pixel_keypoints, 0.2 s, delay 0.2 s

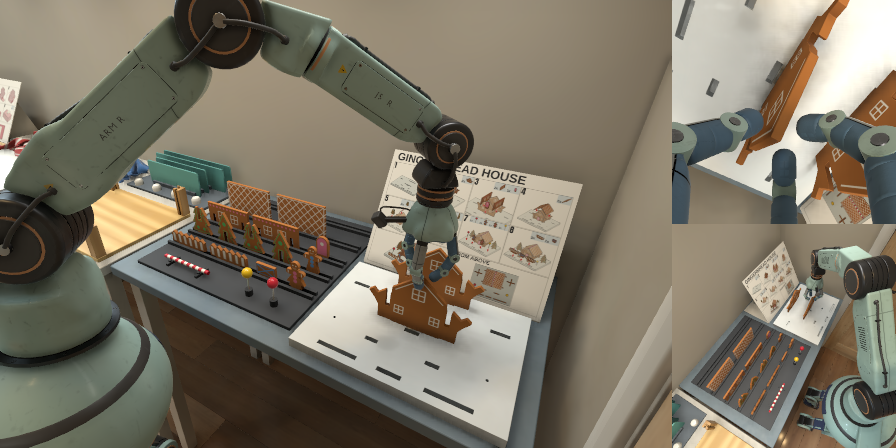R 162 94 708, -1 89 46, 49 -39 78, 25, tips 0 -25 146, 15 10 145, -16 9 145. Base. Camera 573, 1 -87 -49

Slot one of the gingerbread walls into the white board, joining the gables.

R583462507570562497580539516t500495500i510505502m491505501 B500500500
